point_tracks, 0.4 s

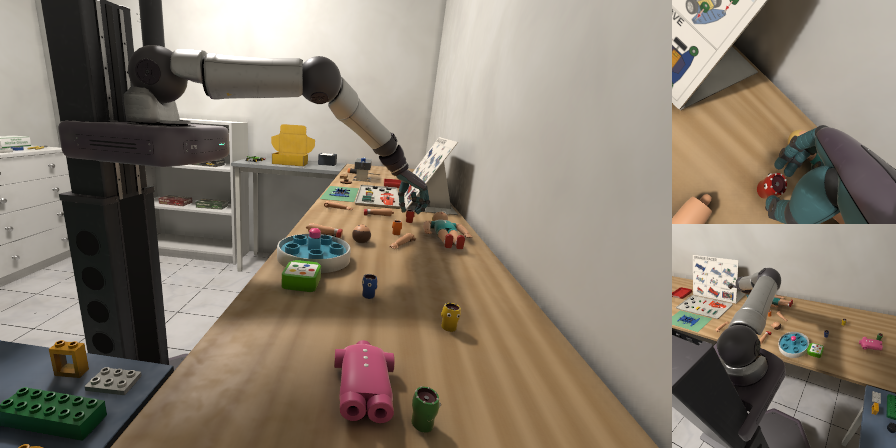R 250 -50 1145, -6 96 29, 100 5 5, 30, tips 15 23 125, 24 69 125, 6 68 126, -10 40 66, -22 39 59. Base. Camera 1116, 6 -95 -29
0: (414.8, 171.9, 1.110)
1: (402.7, 207.5, 1.143)
2: (417.6, 208.3, 1.146)
3: (0.015, 0.023, 0.125)
4: (0.024, 0.069, 0.125)
5: (0.006, 0.068, 0.126)
6: (-0.010, 0.040, 0.066)
7: (-0.022, 0.039, 0.059)
base: (0.000, 0.000, 0.000)

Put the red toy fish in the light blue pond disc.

0: (414.6, 175.5, 1.113)
1: (405.9, 211.1, 1.148)
2: (414.2, 211.5, 1.149)
3: (0.015, 0.028, 0.125)
4: (0.024, 0.062, 0.125)
5: (0.006, 0.062, 0.126)
7: (-0.022, 0.040, 0.059)
